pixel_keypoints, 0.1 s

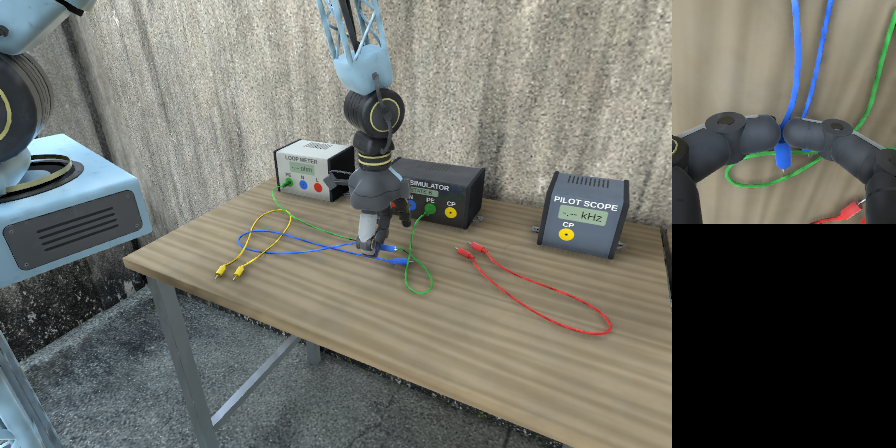R 83 46 854, 7 86 50, 40 -48 78, 1, tips 0 -15 158, 30 108 169, 0 9 160, -30 111 168. Camera 489, -5 -89 -46

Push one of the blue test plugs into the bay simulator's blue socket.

R540444503540526506543521500t500503499i500500500m500495498r500497502
